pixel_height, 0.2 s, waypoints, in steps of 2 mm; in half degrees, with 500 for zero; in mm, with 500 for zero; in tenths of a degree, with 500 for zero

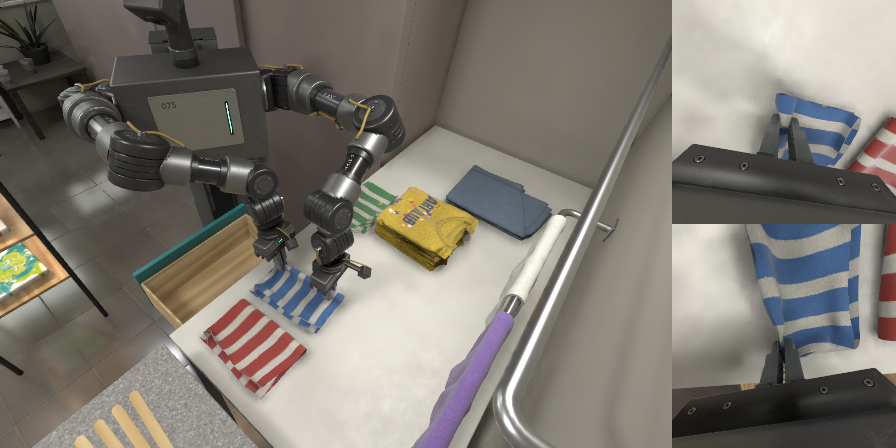R -119 797 610, 13 99 -8, -54 0 -84, 5. L 14 799 523, -1 100 0, -54 -1 -84, 13. Base. Camera 1649, 3 72 70, 100 -4 0

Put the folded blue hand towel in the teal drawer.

R280261433500500500502 L328289432500500500494 B500500500
